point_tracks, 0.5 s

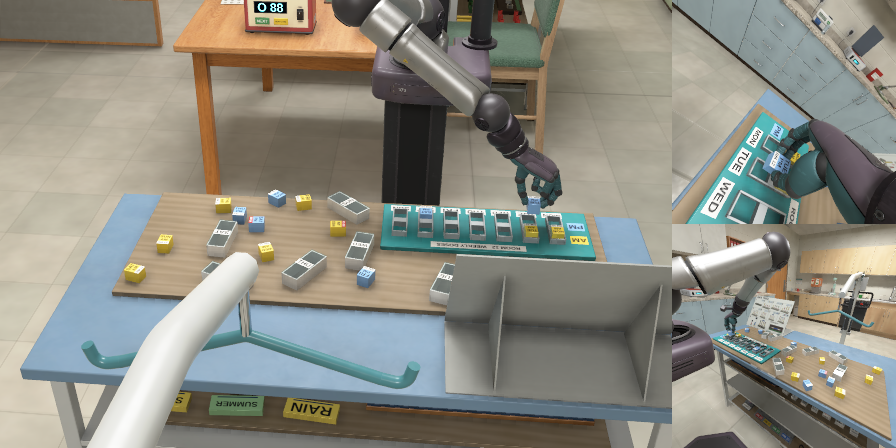R 427 -52 1793, 0 84 54, 99 5 -9, 21, tips 15 29 124, 23 65 125, 6 65 125, -10 42 56, -22 42 51. Base. Camera 1037, 0 -83 -55
0: (540.7, 149.2, 1.727)
1: (523.7, 198.2, 1.794)
2: (543.2, 199.2, 1.791)
3: (0.015, 0.029, 0.124)
4: (0.023, 0.065, 0.125)
5: (0.006, 0.065, 0.125)
6: (-0.010, 0.042, 0.056)
7: (-0.022, 0.042, 0.051)
base: (0.000, 0.000, 0.000)

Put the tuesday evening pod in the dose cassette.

0: (537.2, 153.4, 1.740)
1: (523.7, 201.9, 1.807)
2: (536.1, 202.5, 1.805)
3: (0.016, 0.041, 0.121)
4: (0.022, 0.059, 0.123)
5: (0.006, 0.059, 0.122)
6: (-0.011, 0.042, 0.057)
